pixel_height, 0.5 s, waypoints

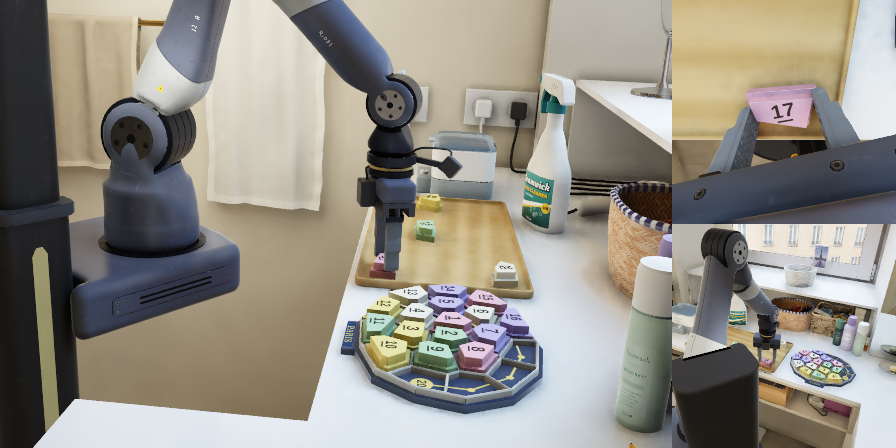R 88 381 1099, 1 100 0, 18 0 -98, 50. Base. Camera 414, 1 29 96, 100 -4 0

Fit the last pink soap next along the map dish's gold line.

R388234064500500500495 B500500500
